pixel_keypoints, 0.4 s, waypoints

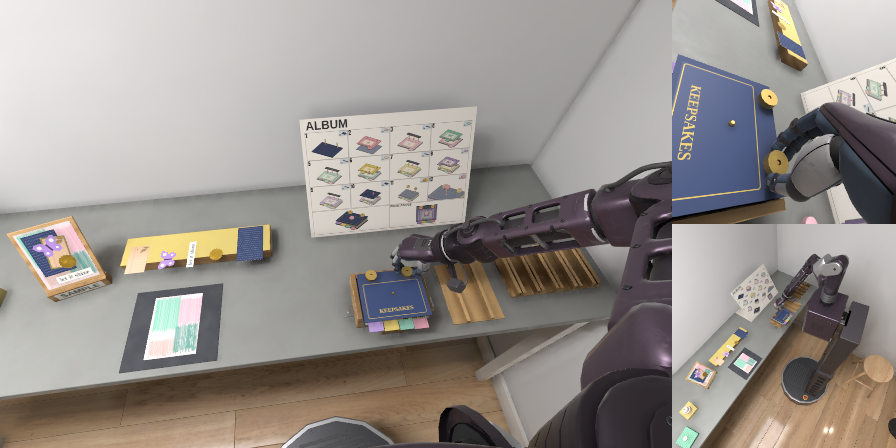R 156 102 726, 0 59 81, -88 -38 28, 17, tips 10 24 104, 20 54 105, 6 54 104, -8 34 51, -17 33 46. Base. Camera 1575, 0 -59 -81

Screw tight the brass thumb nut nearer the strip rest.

R581523499571574497569561501t507510497i499496499m500497499r500501497l500501498 B500500500
